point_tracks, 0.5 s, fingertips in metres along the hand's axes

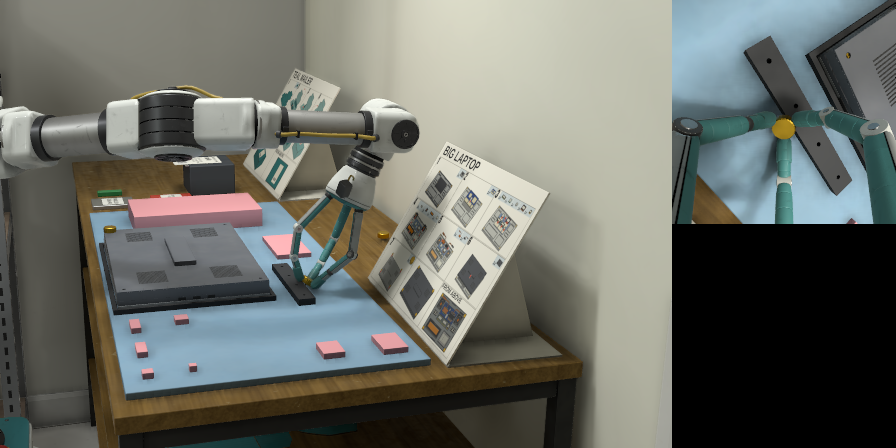R -45 93 1632, -43 89 11, -67 -40 62, 19, tips 0 -15 199, 13 8 199, -14 8 199. Base. Camera 553, 1 -96 -27
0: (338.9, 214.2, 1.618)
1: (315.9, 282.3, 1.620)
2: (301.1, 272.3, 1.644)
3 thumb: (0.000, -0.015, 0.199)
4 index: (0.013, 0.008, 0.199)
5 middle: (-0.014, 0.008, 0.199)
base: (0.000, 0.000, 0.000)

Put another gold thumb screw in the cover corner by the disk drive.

0: (330.6, 200.5, 1.606)
1: (313.7, 269.5, 1.619)
2: (304.3, 264.4, 1.634)
3 thumb: (0.000, -0.011, 0.198)
4 index: (0.007, 0.004, 0.197)
5 middle: (-0.008, 0.005, 0.197)
